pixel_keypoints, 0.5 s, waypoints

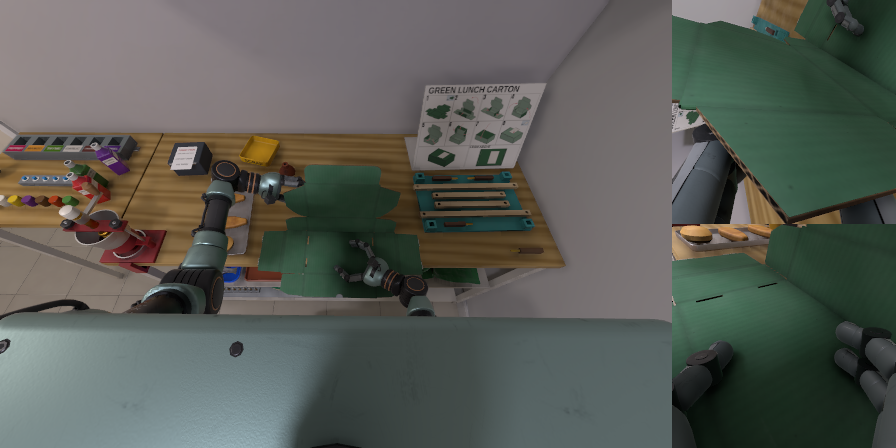R 34 106 784, -77 -36 52, 56 -78 28, 79, tips 0 -49 145, 12 47 146, -12 48 147. L -85 -91 733, 92 15 37, -35 73 58, 0, tips 0 1 142, 12 0 144, -12 -1 145. Base. Head 1 62. Camera 760, 0 -47 -88

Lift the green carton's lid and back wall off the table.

R540573507501569507518528509t500500500i500500500m500500500 L431468442471488451474483445t500482488i500514492m500516491 B500500500
